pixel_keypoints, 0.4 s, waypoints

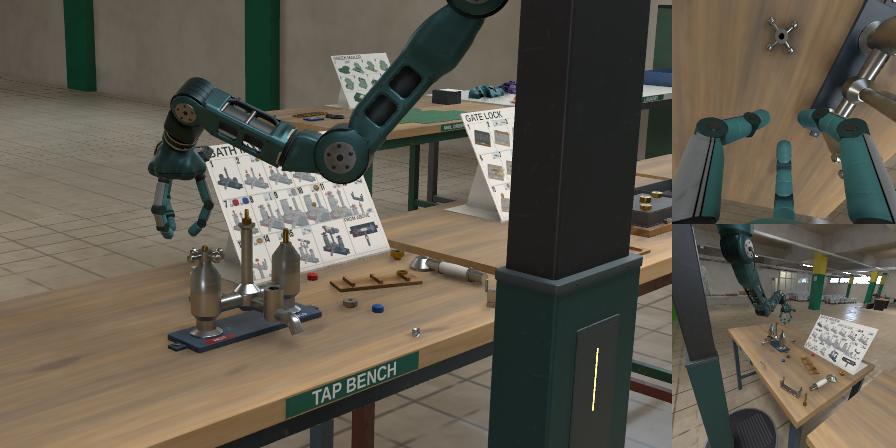R -281 6 1799, -3 97 24, 55 22 -80, 37, tips 0 -27 153, 23 13 153, -23 14 152. Base. Camera 1465, 1 -97 -24

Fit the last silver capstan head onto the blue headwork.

R367492570356579565380589572i500500499m500500500 B500500500
